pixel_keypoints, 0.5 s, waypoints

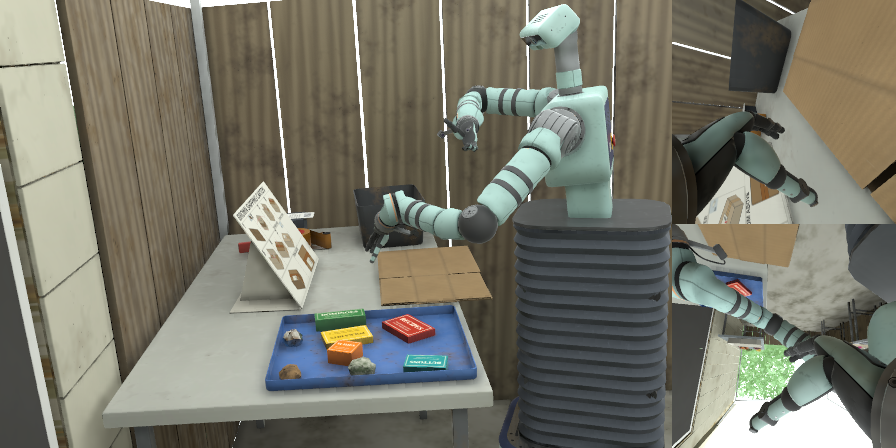R 325 -243 1875, -58 -11 -81, 46 77 -44, 81, tips 13 -10 103, 18 89 104, 3 90 105. L 102 88 1992, -40 88 25, 1 27 -96, 81, tips 13 9 104, 18 -87 105, 3 -88 105. Base. Camera 660, -8 -96 -25

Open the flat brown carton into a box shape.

R611361506575392576570378551t500500500i500500500m500500500 L552489500t500501500i500500500m500500500 B500500500
